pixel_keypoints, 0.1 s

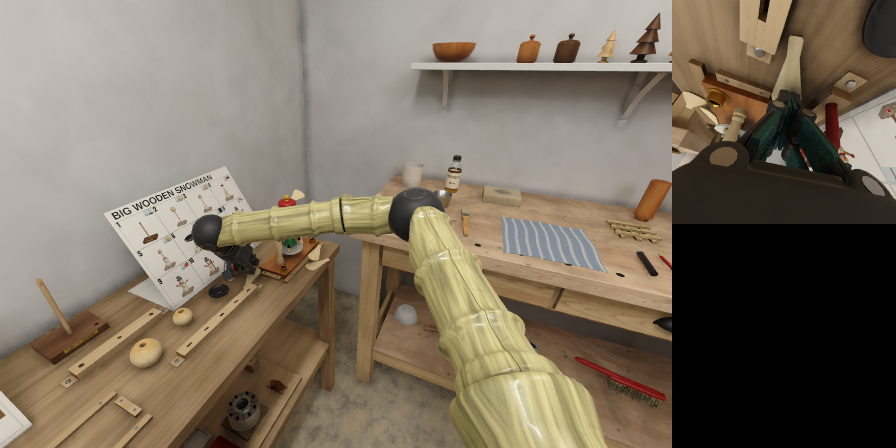R -260 127 922, 18 46 87, -95 -15 28, 0. Base. Head -31 28. Camera 1411, 0 -88 -48

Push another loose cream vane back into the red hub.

R396530490417555491412553491 B500500500 E500500
